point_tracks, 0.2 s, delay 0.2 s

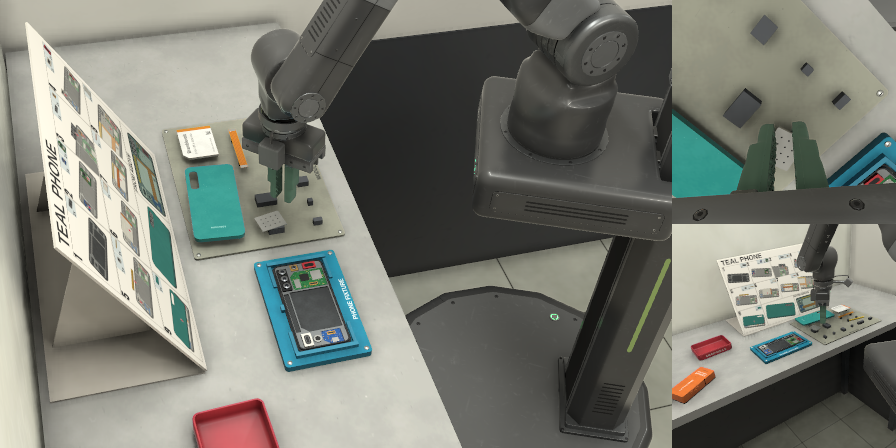R -78 -49 1474, -4 72 69, 89 34 -30, 13. Camera 1060, 6 -71 -71
0: (282.9, 125.4, 1.391)
1: (272.8, 185.8, 1.479)
2: (292.0, 193.2, 1.469)

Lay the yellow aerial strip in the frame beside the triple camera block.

0: (269.9, 84.9, 1.455)
1: (259.4, 146.2, 1.541)
2: (279.9, 149.5, 1.538)
